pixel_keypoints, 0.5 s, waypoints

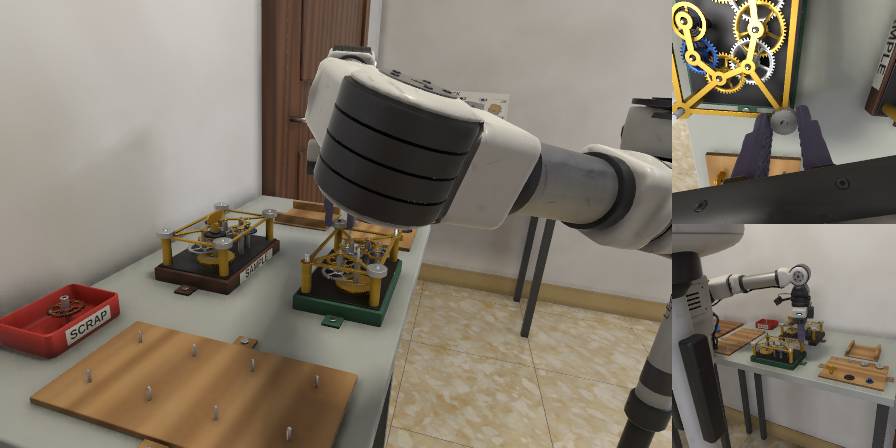R 6 -9 676, -7 94 33, -100 -6 -4, 24. Base. Camera 294, 6 -94 -33

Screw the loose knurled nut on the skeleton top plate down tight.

R508378502508495475499484528 B500500500
